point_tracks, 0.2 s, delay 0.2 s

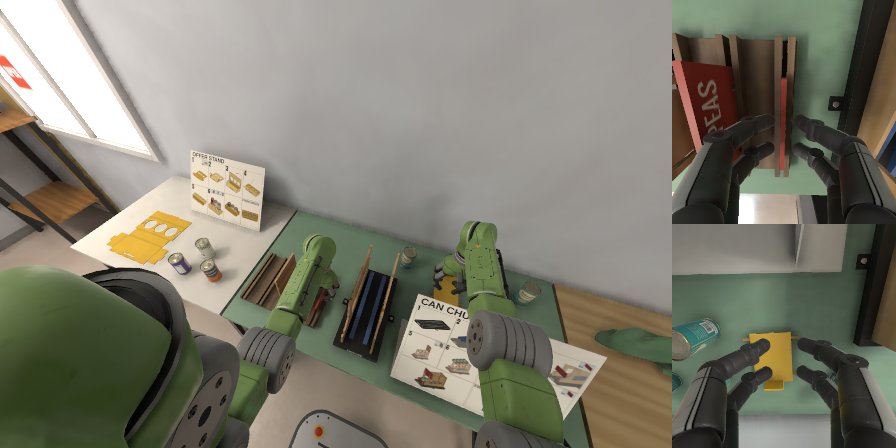R 379 207 826, 0 69 72, -93 -26 25, 29, tips 18 -22 147, 18 23 147, -18 22 147, -18 -22 146. L -48 243 875, 0 69 72, 93 27 -25, 20, tips 18 18 146, 18 -18 146, -18 -19 147, -18 19 146. Base. Camera 872, 0 -69 -73
0: (459.5, 263.7, 0.739)
1: (454.2, 286.2, 0.820)
2: (439.0, 281.5, 0.832)
3: (0.018, -0.022, 0.147)
4: (0.018, 0.023, 0.147)
5: (-0.018, 0.022, 0.147)
6: (-0.018, -0.022, 0.146)
10: (320.3, 272.6, 0.788)
11: (326.9, 292.6, 0.870)
12: (316.6, 288.8, 0.880)
13: (0.018, 0.018, 0.146)
14: (0.018, -0.018, 0.146)
15: (-0.018, -0.019, 0.147)
16: (-0.018, 0.019, 0.146)
base: (0.000, 0.000, 0.000)

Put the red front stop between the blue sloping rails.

0: (459.4, 263.7, 0.739)
1: (454.2, 286.1, 0.820)
2: (439.0, 281.5, 0.833)
10: (320.8, 276.6, 0.806)
11: (325.9, 295.3, 0.889)
12: (318.3, 292.4, 0.897)
13: (0.018, 0.013, 0.146)
14: (0.018, -0.013, 0.146)
15: (-0.018, -0.012, 0.147)
16: (-0.018, 0.013, 0.146)
